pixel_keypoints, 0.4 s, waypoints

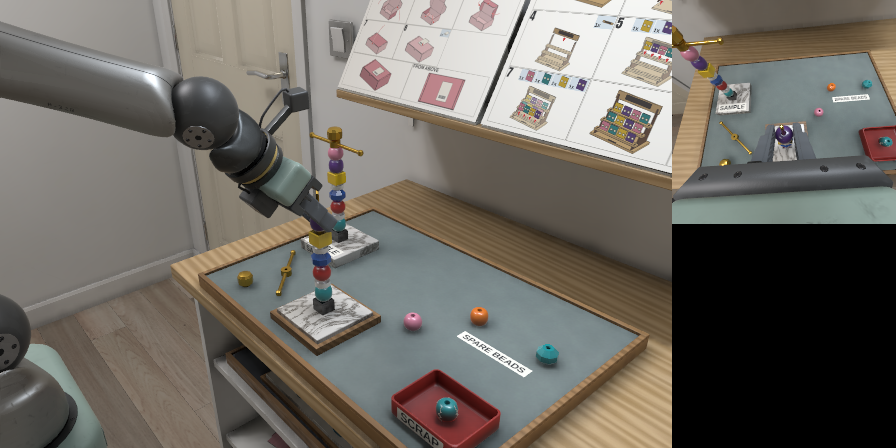R -23 -9 782, 54 49 69, 62 32 -72, 25. Camera 525, -4 -90 -44

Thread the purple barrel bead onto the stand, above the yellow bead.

R426418502477489492487497513
